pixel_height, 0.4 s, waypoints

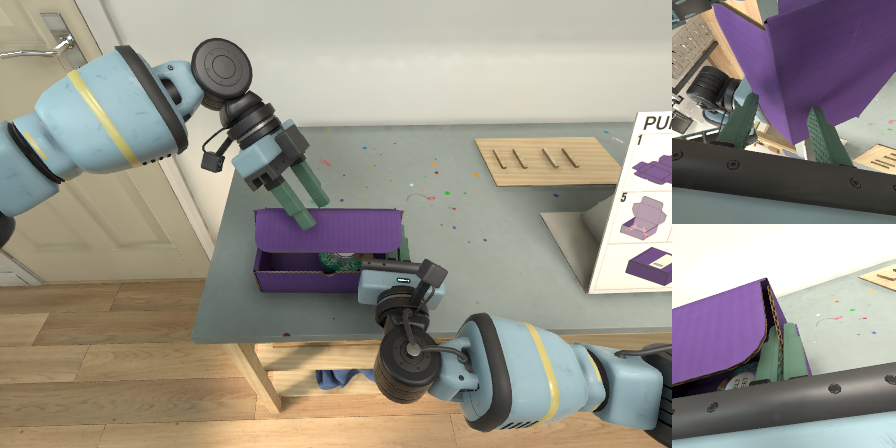R 96 415 332, 7 5 100, 100 6 -7, 2. L -33 354 328, 54 75 -38, 30 25 92, 52. Base. Head 0 50. Camera 524, 0 76 65, 100 0 0

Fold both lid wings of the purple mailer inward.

R397234108499496498514 L312208171500500500500 B500500500
